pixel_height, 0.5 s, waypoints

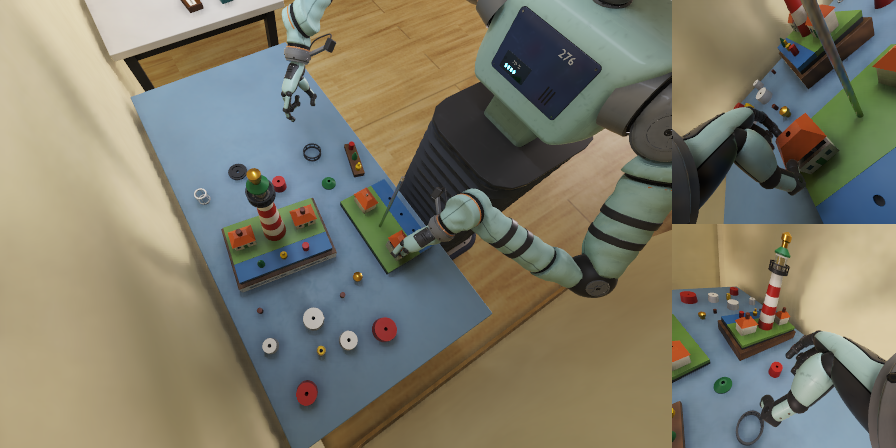R -57 617 579, 33 90 -29, -66 0 -75, 41, tips 12 3 98, 12 76 99, 5 36 62. L 217 744 247, -2 100 4, 85 0 52, 24, tips 13 -15 90, 14 -65 91, 5 -38 55. Base. Camera 819, 4 92 39, 100 -5 0

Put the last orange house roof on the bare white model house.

R303111202501501500501t500500500m500500500 L402251054498499499485t500497500i500503499m500500500 B500500500
